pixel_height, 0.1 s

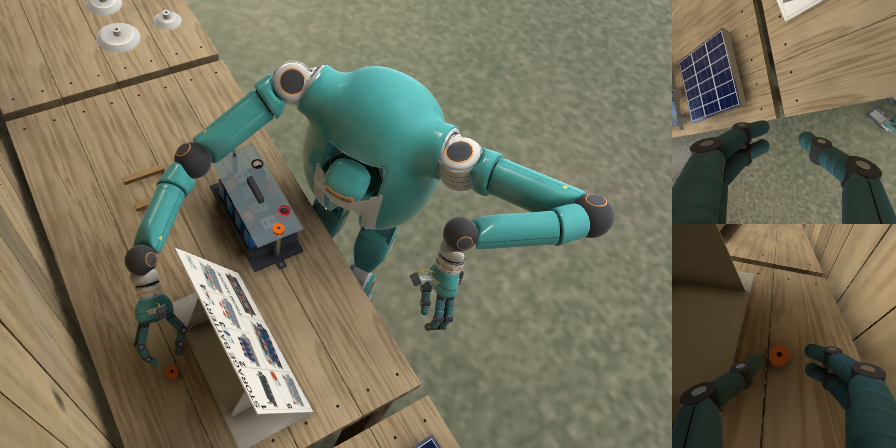R -246 1435 501, 27 61 -74, -84 -22 -49, 45, tips 0 -32 146, 12 31 147, -12 31 146. L 360 1268 554, -9 90 -42, -22 39 89, 31, tips 0 25 145, 12 -24 146, -12 -24 146. Base. Camera 1493, 10 84 53, 99 -11 0

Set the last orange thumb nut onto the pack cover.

R168361046500499500499t500500500i500501500m500500500 L428316225500500500501t500500500i500500500m500500500 B500500500
